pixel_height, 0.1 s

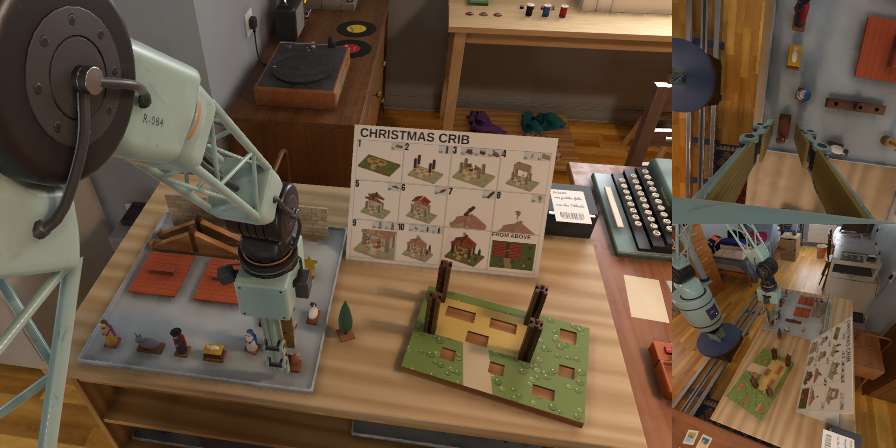R -114 833 582, 0 100 0, 16 0 99, 42. Base. Camera 888, -1 67 74, 100 2 0

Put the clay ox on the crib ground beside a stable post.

R283353042500500500500 B500500500
